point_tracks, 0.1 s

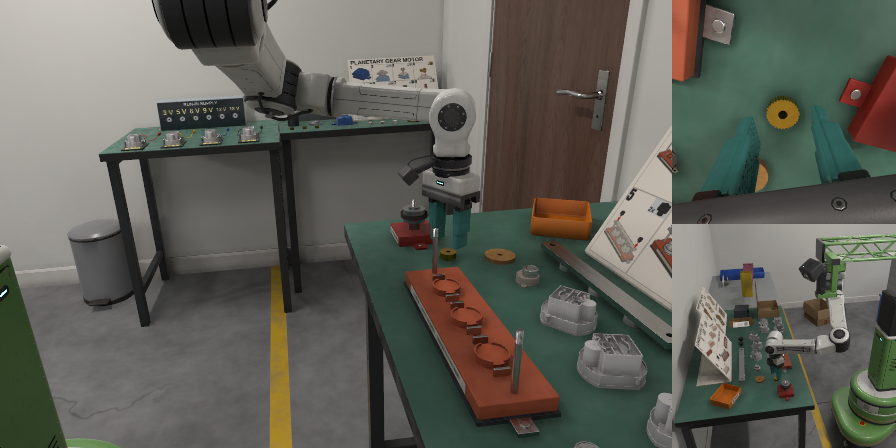R 207 23 935, 5 93 36, -56 -27 78, 45. Base. Camera 411, -4 -93 -36
0: (449.7, 172.3, 0.891)
1: (461.0, 240.8, 0.910)
2: (435.0, 230.4, 0.960)
base: (0.000, 0.000, 0.000)

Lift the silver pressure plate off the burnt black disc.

0: (446.1, 154.1, 0.886)
1: (457.6, 225.6, 0.897)
2: (433.2, 210.6, 0.968)
